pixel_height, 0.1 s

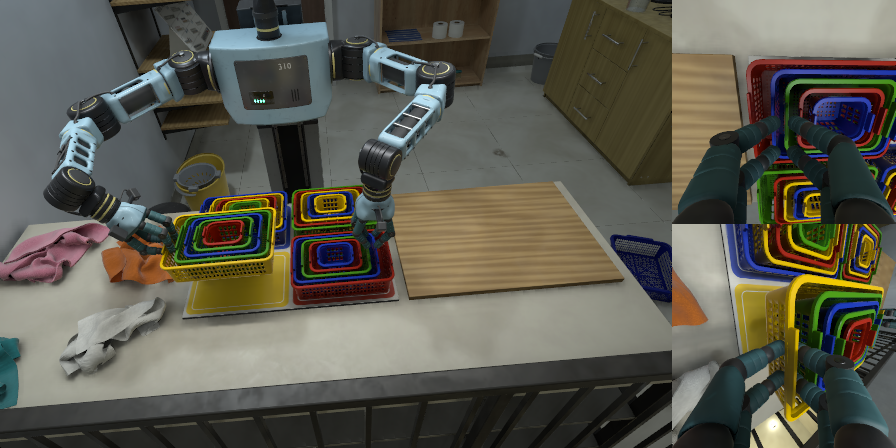R -411 641 616, 61 79 4, 79 -61 7, 0, tips 19 -4 130, 19 8 131, -19 7 131, -19 -5 130. L 49 677 647, -7 100 0, -100 -7 -7, 7, tips 19 12 131, 19 -12 131, -19 -12 131, -19 11 131. Base. Camera 806, -4 70 72, 100 5 0

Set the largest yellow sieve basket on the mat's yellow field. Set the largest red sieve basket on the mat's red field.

R171244160500500499500t500516492i500463468m500463470r500522488 L371234129500500500501t500500500i500500500m500500500r500500500 B500501500
